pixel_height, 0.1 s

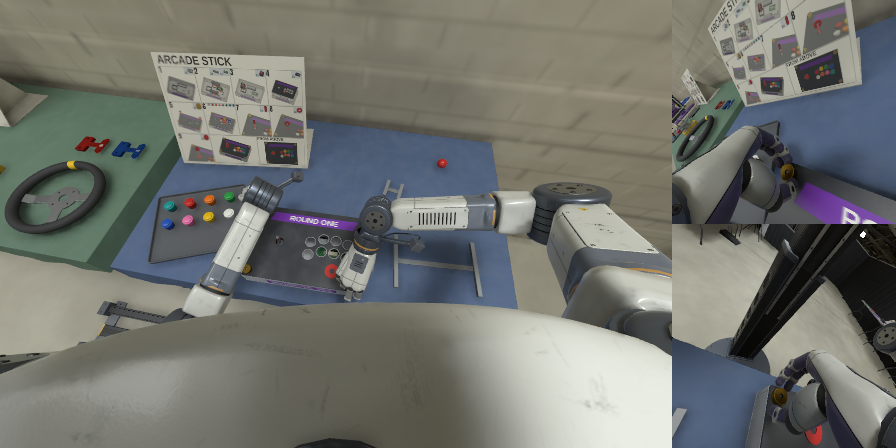R 57 651 164, 0 100 0, -42 0 -91, 26, tips 15 26 125, 24 67 126, 6 68 125, -10 41 66, -22 39 59. L -217 650 406, 0 100 0, 61 0 -79, 22, tips 17 -29 123, 24 -65 125, 6 -67 125, -9 -40 58, -22 -40 53. Base. Head -3 62. Camera 727, 0 88 47, 100 0 0

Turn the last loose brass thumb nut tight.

R357284077500500500499t500500500i500500500m500500500r500500499l500500500 L266207076500500500499t500499500i500501500m500500500r499499500l500499500 B500500500
